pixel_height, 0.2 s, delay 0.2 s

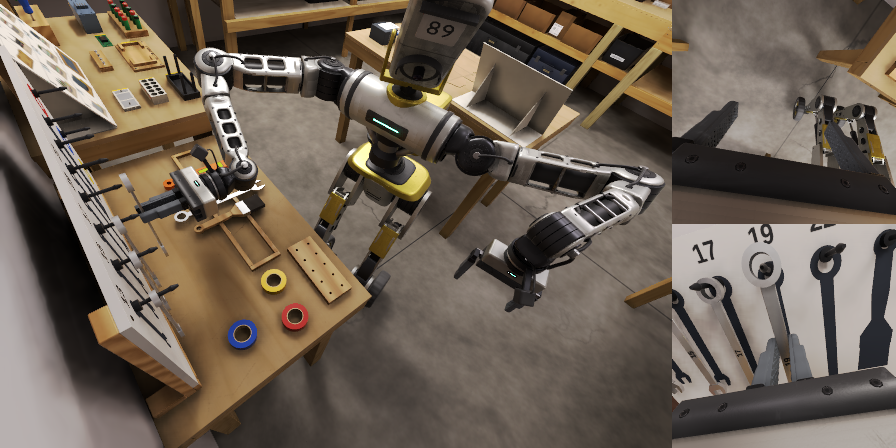R -295 504 369, -77 0 -64, -64 -1 77, 14. L 413 549 280, 0 100 0, -82 0 58, 110. Base. Camera 760, 12 79 60, 99 -16 0

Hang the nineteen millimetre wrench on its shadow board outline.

R127220252500500501486 L483288212 B500500500
